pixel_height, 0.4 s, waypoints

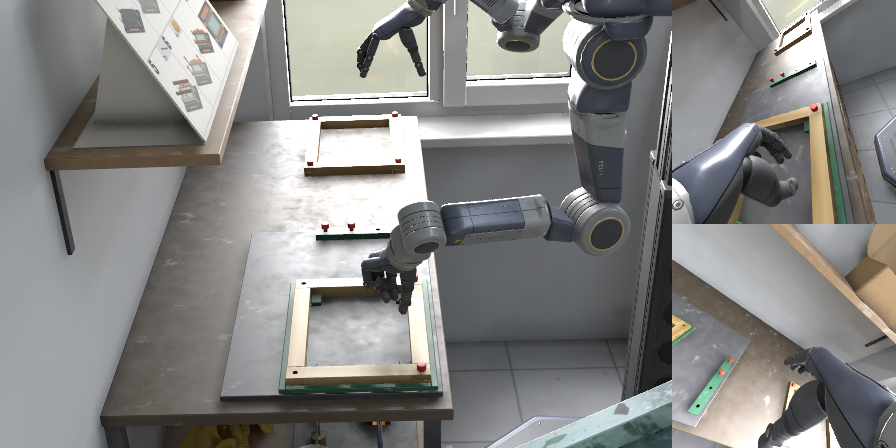R 81 711 1861, 0 100 0, -99 0 12, 96, tips 15 -12 123, 21 106 124, 4 106 125, -13 107 122, -28 104 102. L 61 967 1416, 1 100 0, 45 -1 -89, 27, tips 15 -26 125, 23 -68 126, 7 -68 125, -10 -41 66, -22 -39 60. Base. Camera 1049, -2 50 87, 100 5 0

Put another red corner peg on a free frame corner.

R391070338 L374256082500500500501t500500500i500499500r500500499l501500499 B500500500
